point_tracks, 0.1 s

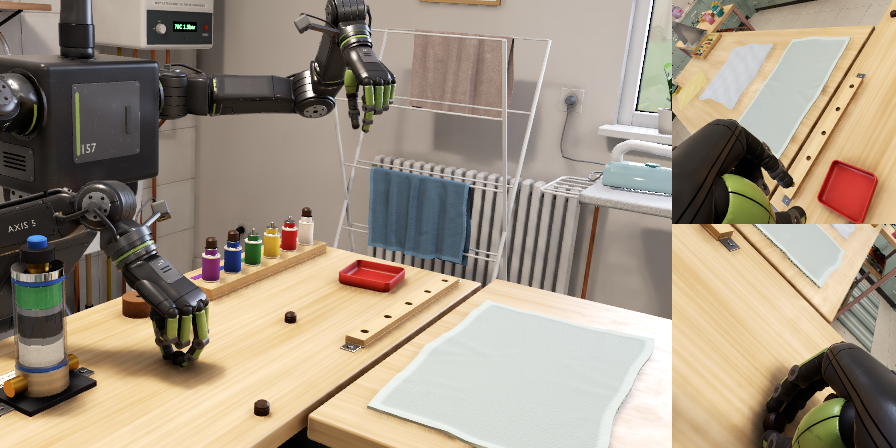R -213 175 1056, -6 96 27, 93 15 -34, 12, tips 15 30 124, 24 58 125, 6 57 126, -10 40 65, -21 39 59. L 46 -185 1419, -6 96 26, -50 -26 83, 8, tips 15 -30 125, 16 -64 126, 6 -43 74, -10 -40 66, -21 -39 59. Base. Camera 476, 6 -96 -26
0: (179.0, 268.3, 1.024)
1: (168.0, 349.3, 1.061)
2: (188.5, 354.2, 1.050)
3: (0.015, 0.030, 0.124)
4: (0.024, 0.058, 0.125)
5: (0.006, 0.057, 0.126)
6: (-0.010, 0.040, 0.065)
7: (-0.021, 0.039, 0.059)
10: (364.7, 55.3, 1.387)
11: (356.0, 121.0, 1.431)
12: (364.1, 123.3, 1.407)
13: (0.015, -0.030, 0.125)
14: (0.016, -0.064, 0.126)
15: (0.006, -0.043, 0.074)
16: (-0.010, -0.040, 0.066)
17: (-0.021, -0.039, 0.059)
base: (0.000, 0.000, 0.000)

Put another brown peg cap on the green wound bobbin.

0: (182.1, 255.9, 1.031)
1: (174.9, 338.0, 1.066)
2: (187.6, 340.9, 1.059)
3: (0.016, 0.041, 0.121)
4: (0.023, 0.053, 0.124)
5: (0.006, 0.053, 0.123)
6: (-0.010, 0.040, 0.063)
7: (-0.020, 0.039, 0.056)
10: (364.8, 55.3, 1.387)
11: (356.0, 121.0, 1.431)
12: (364.2, 123.4, 1.407)
14: (0.015, -0.064, 0.126)
